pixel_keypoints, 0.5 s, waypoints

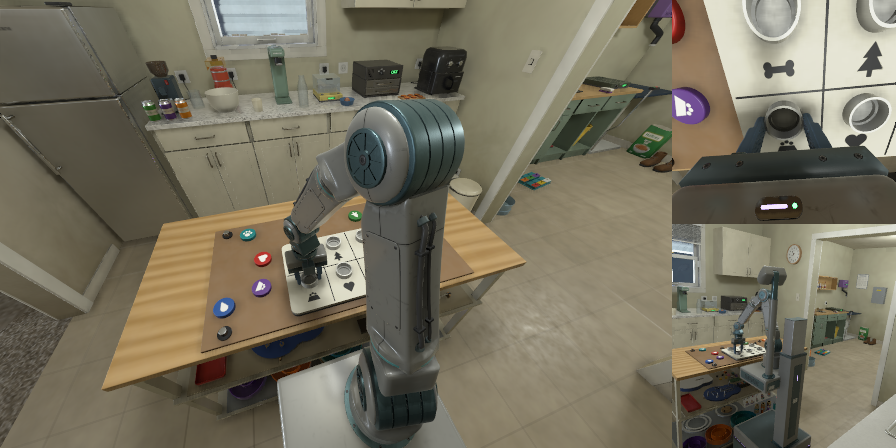R -84 167 698, 0 73 68, 96 -19 21, 53. Base. Camera 651, 0 -73 -69

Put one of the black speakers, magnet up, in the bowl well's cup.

R469542505459584502486574506 B500500500
